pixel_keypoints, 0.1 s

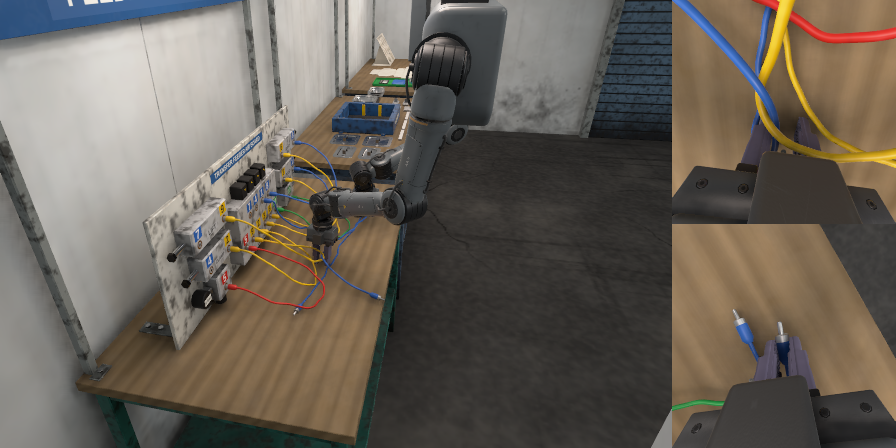R 136 -48 1756, 23 65 73, 83 27 -50, 14. L -48 123 1516, -3 92 40, -93 -16 32, 28. Base. Camera 871, -2 -87 -49

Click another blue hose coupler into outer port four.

R533440516536471514540473518 L487502507479549502492554501 B500500500
